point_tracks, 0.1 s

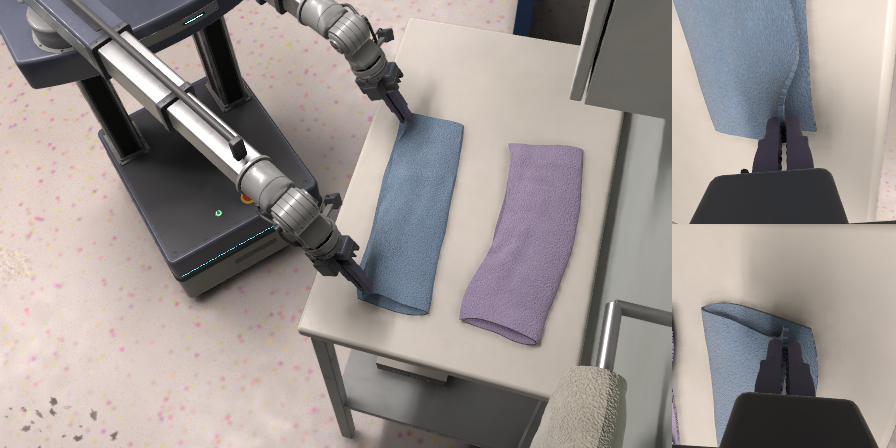R 50 109 1400, 49 54 68, -82 1 57, 3. L 142 -220 1579, 50 54 68, -81 2 58, 4. Camera 2105, -9 -50 -86
0: (330.3, 248.8, 1.318)
1: (368.1, 283.3, 1.393)
2: (357.4, 282.9, 1.407)
10: (377.6, 76.3, 1.497)
11: (399.4, 116.0, 1.586)
12: (409.4, 114.9, 1.572)

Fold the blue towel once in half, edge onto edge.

0: (330.2, 248.8, 1.318)
1: (372.9, 283.6, 1.387)
2: (352.6, 282.8, 1.413)
10: (377.3, 76.3, 1.497)
11: (395.0, 116.6, 1.591)
12: (413.5, 114.5, 1.566)
